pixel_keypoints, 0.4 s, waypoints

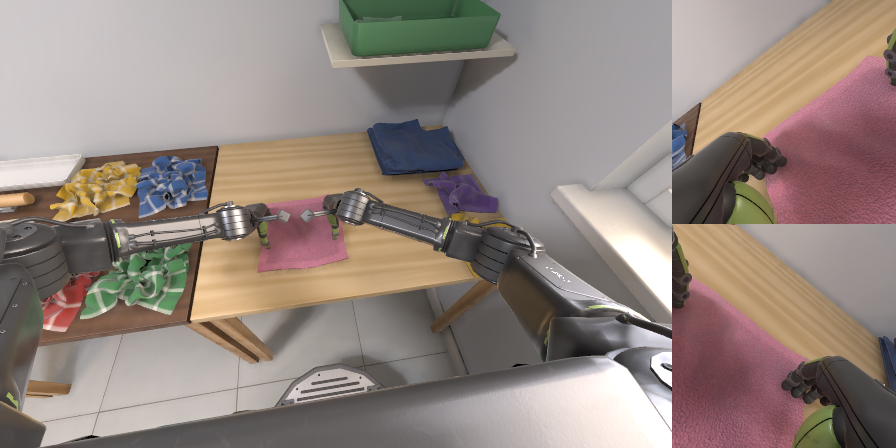R -15 -5 786, -8 57 82, -24 -81 54, 81, tips 15 -1 124, 21 95 125, 4 94 125, -13 95 122, -27 96 107. L -201 20 768, 7 56 82, 13 81 -57, 81, tips 15 2 124, 21 -95 125, 4 -94 125, -13 -95 122, -27 -94 107. Base. Head -8 54. Camera 1432, 0 -59 -81

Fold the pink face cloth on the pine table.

R497458502498516506490480498t500505500i500494500m500495500r500495500l500496502 L418472504431530507431491500t500495500i500505500m500505500r500505500l500505502 B500500500
